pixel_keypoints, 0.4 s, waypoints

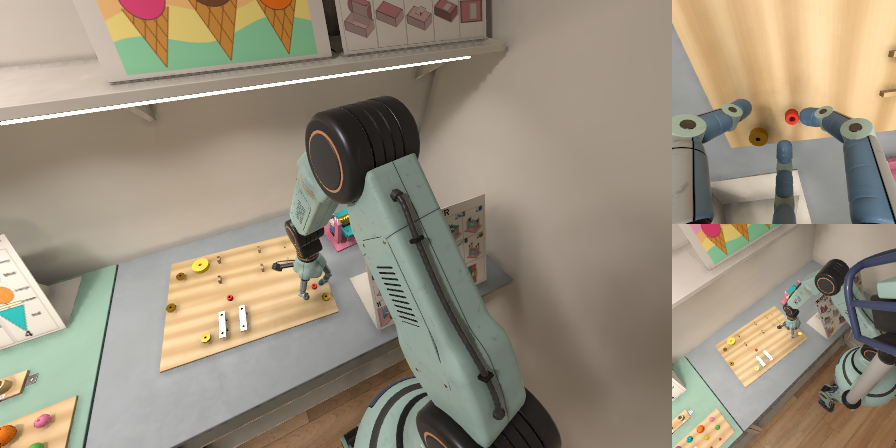R -74 186 791, 1 69 72, 32 -68 65, 49, tips 0 -45 147, 23 14 147, -23 14 147. Base. Camera 754, 0 -69 -72

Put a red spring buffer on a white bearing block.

R473562526471610521481579527t500500500i500500500m500500500 B500500500
